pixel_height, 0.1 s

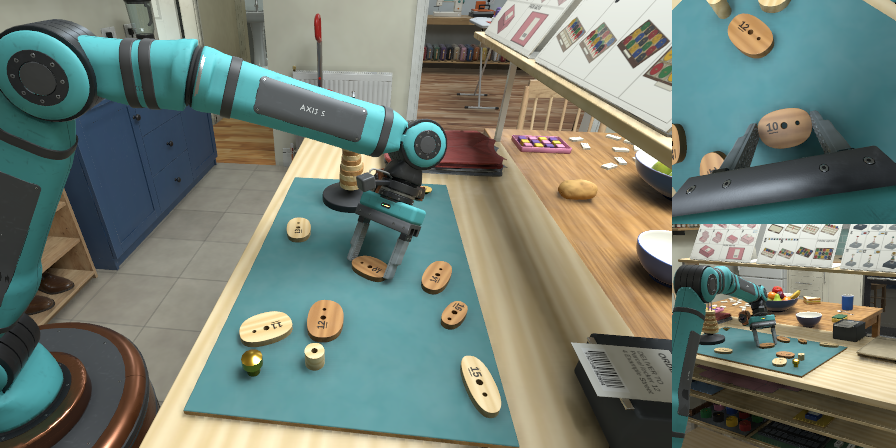R 64 435 582, -34 86 -39, -76 0 65, 71. Camera 461, 0 52 86, 100 0 0

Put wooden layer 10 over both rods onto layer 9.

R370259032500499500490
